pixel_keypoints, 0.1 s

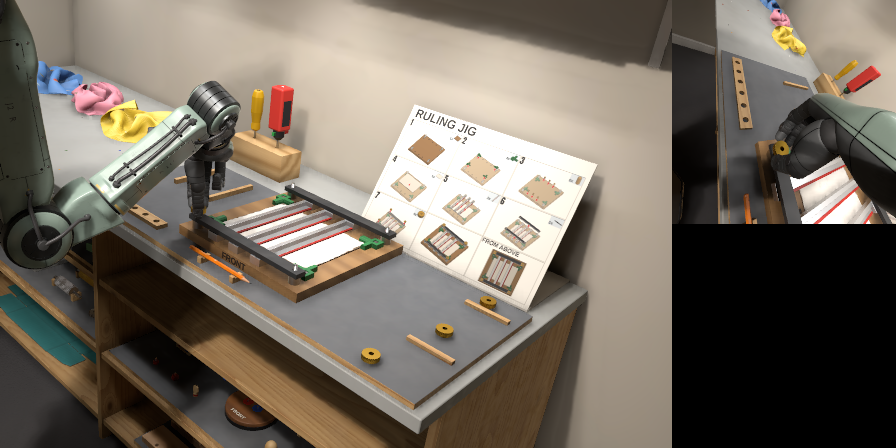R -269 -38 1350, -12 91 40, -15 -42 89, 25, tips 19 34 149, 31 77 150, 9 78 151, -13 49 79. Base. Camera 1406, 12 -90 -42

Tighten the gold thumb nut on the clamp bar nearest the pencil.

R365383500361474506364466494t501511497i499495498m499493497r500500496 B500500500
